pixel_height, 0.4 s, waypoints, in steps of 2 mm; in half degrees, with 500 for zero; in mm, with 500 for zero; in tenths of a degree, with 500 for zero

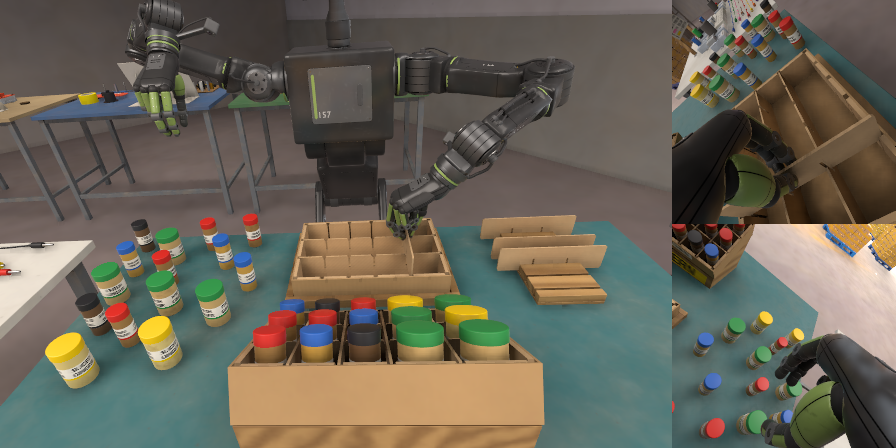R -343 199 766, 0 100 0, -4 0 -100, 44, tips 15 17 124, 23 76 126, 6 77 125, -10 40 66, -22 39 60. L 118 424 658, -5 100 1, 100 5 -3, 0, tips 15 -41 125, 24 -55 126, 6 -55 125, -10 -43 56, -22 -42 51. Base. Camera 1317, -4 51 86, 100 7 0

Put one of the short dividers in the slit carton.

R177124559500500500500t500500500i500499500m500500499r500500499l500500500 L405234442500500496500t503477490i497512495m499511495r500500501l501500501 B500500500
